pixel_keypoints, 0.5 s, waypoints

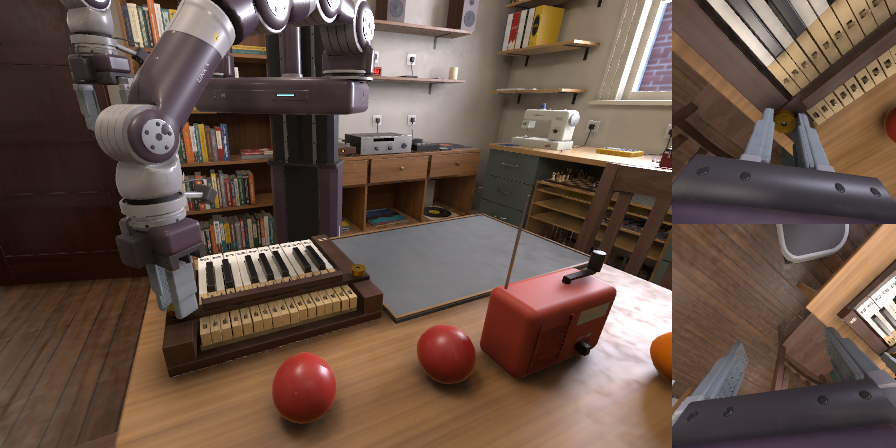R -449 -203 631, -1 93 37, 96 11 -25, 94. L -220 108 431, 0 93 37, 87 18 -45, 26. Base. Camera 341, 1 -93 -36

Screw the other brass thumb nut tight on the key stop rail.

R263250500 L324494502354623496330606508 B500500500
